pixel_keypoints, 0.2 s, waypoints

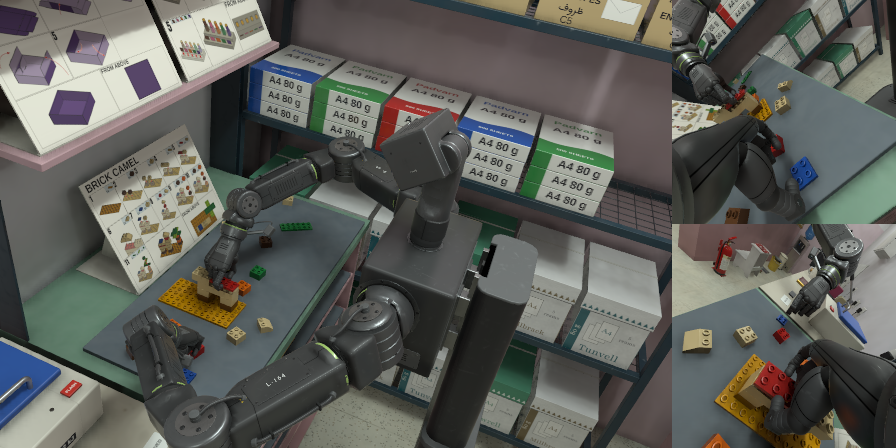R -268 145 1411, -14 82 55, -37 47 -80, 16, tips 14 19 90, 15 59 91, 5 37 56, -8 35 50, -18 34 45. L -313 294 1231, -14 82 55, -39 47 -79, 26, tips 13 -13 91, 13 -66 91, 5 -36 62, -9 -34 55, -17 -33 50. Base. Camera 1024, 14 -82 -56

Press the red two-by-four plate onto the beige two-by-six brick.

R390532502390587498385594506t500504499i500497499m500500500r500500500l500500500 L351645500343720498358696502t500500500i500500500m500500499r500501500l500500500 B500500500
